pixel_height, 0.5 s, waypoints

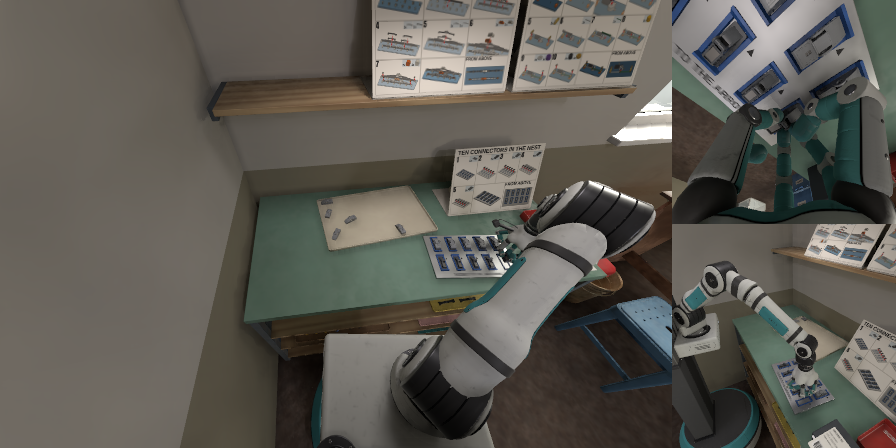R 655 734 464, 0 100 0, 100 0 2, 12, tips 0 -15 147, 25 -8 108, 7 12 146, -8 11 147, -25 -9 108. Base. Camera 794, 0 77 64, 100 0 0

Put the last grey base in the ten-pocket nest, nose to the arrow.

R510257049500500499488t500508496i500500500m497495497r503494497l500500501 B500500500
